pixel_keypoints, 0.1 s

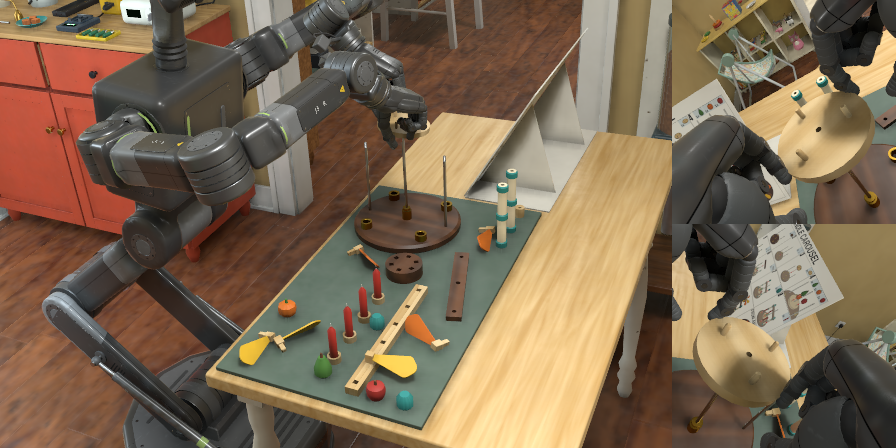R 125 -164 1619, 13 76 64, 81 -45 38, 13, tips 15 27 125, 15 66 125, 6 43 74, -10 40 66, -22 39 60. L 105 -231 1731, 16 89 42, -94 1 34, 13, tips 15 -27 124, 15 -66 125, 6 -44 74, -10 -40 66, -21 -39 59. Base. Camera 955, -8 -85 -52

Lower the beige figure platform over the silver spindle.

R559289503556377502571364504t500500500i501505501m500500500r500500500l500499500 L543246500542332500560331499t500500500i501495501m500500500l501500500 B500500500
